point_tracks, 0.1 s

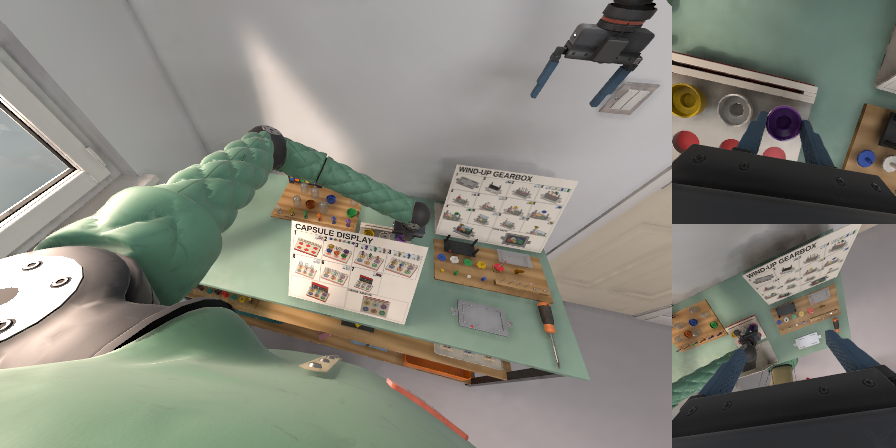R 528 -295 530, 1 61 79, 93 29 -23, 110. L 274 51 941, 6 38 92, 98 17 -14, 46. Base. Head 22 52. Camera 837, -1 -61 -79
0: (614.7, 27.7, 0.435)
1: (533.0, 90.1, 0.545)
2: (598.6, 99.4, 0.515)
10: (409.0, 224.5, 0.831)
11: (410.4, 237.0, 0.937)
12: (394.0, 234.1, 0.946)
base: (0.000, 0.000, 0.000)
head: (0.384, 0.906)

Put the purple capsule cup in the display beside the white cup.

0: (614.7, 27.7, 0.435)
1: (532.9, 90.1, 0.545)
2: (598.6, 99.3, 0.515)
10: (408.4, 225.7, 0.835)
11: (408.6, 237.7, 0.942)
12: (394.8, 235.3, 0.950)
